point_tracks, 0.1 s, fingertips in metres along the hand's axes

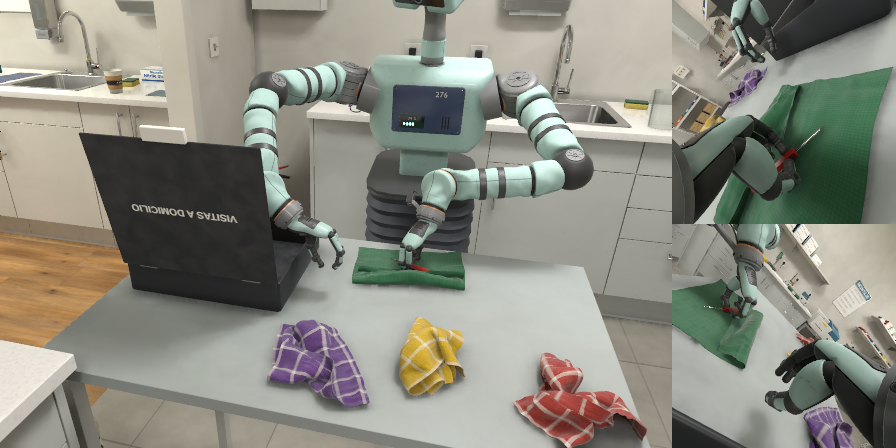R -16 80 1068, 23 91 33, 90 -7 -44, 22, tips 13 22 104, 18 57 105, 3 57 105. L 170 102 1179, -1 90 43, 60 -34 73, 3, tips 15 -27 90, 16 -48 92, 5 -37 57. Base. Camera 598, 1 -90 -43
0: (313.0, 208.4, 1.028)
1: (318.3, 261.8, 1.077)
2: (336.4, 261.1, 1.058)
3 thumb: (0.013, 0.022, 0.104)
4 index: (0.018, 0.057, 0.105)
5 middle: (0.003, 0.057, 0.105)
10: (412.9, 220.0, 1.128)
11: (411.2, 265.1, 1.188)
12: (406.4, 269.1, 1.171)
13 thumb: (0.015, -0.027, 0.090)
14 index: (0.016, -0.048, 0.092)
15 middle: (0.005, -0.037, 0.057)
base: (0.000, 0.000, 0.000)

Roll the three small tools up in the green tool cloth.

0: (313.0, 208.4, 1.028)
1: (318.3, 261.9, 1.077)
2: (336.4, 261.1, 1.058)
3 thumb: (0.013, 0.021, 0.105)
4 index: (0.018, 0.057, 0.106)
5 middle: (0.004, 0.058, 0.105)
10: (413.2, 217.0, 1.126)
11: (411.2, 262.6, 1.185)
12: (406.9, 266.0, 1.170)
13 thumb: (0.015, -0.030, 0.089)
14 index: (0.016, -0.045, 0.090)
15 middle: (0.005, -0.037, 0.055)
